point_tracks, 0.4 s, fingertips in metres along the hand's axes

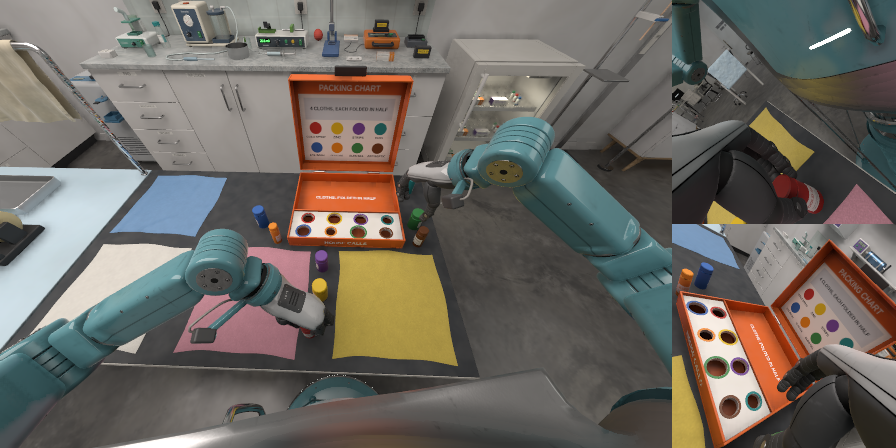R 174 -41 504, 0 62 79, -47 -70 55, 53, tips 15 13 124, 21 81 126, 4 81 125. L -56 197 434, 0 61 79, -98 -15 12, 21, tips 15 -27 124, 21 -62 126, 4 -63 125. Base. Head -8 52. Camera 524, 0 -62 -79
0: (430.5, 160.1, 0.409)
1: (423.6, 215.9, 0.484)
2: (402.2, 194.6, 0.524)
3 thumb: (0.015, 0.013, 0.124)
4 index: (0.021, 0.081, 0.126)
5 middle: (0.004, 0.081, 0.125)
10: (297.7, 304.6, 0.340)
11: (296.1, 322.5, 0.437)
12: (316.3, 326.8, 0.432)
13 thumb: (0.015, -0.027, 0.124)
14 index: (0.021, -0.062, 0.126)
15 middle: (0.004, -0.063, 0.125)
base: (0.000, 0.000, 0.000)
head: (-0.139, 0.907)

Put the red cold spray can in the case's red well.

0: (430.5, 160.1, 0.409)
1: (423.6, 216.0, 0.484)
2: (402.1, 194.6, 0.524)
3 thumb: (0.015, 0.012, 0.124)
4 index: (0.021, 0.082, 0.126)
10: (293.9, 294.7, 0.309)
11: (297.0, 317.1, 0.405)
12: (310.7, 320.0, 0.402)
13 thumb: (0.017, -0.039, 0.121)
14 index: (0.021, -0.052, 0.123)
15 middle: (0.004, -0.059, 0.123)
